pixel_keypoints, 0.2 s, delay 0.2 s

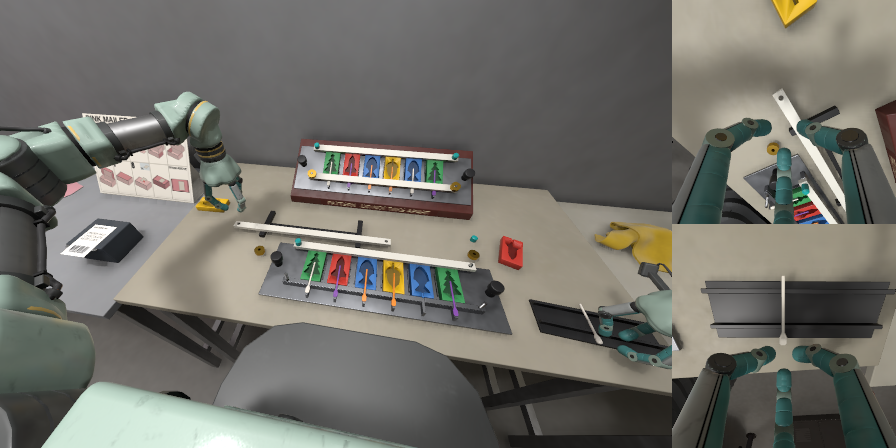R 563 227 443, 0 68 73, 73 50 -47, 23, tips 0 -20 146, 17 10 146, -17 10 146. L -289 -58 637, 0 68 73, 15 -72 68, 34, tips 0 25 147, 22 -12 147, -22 -12 147. Base. Camera 542, 0 -69 -73

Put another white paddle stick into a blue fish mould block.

R839638530762661521786682528t500502499i496498499m502498499 L382414500403458504393480495t500500500i500500500m500500500 B500500500
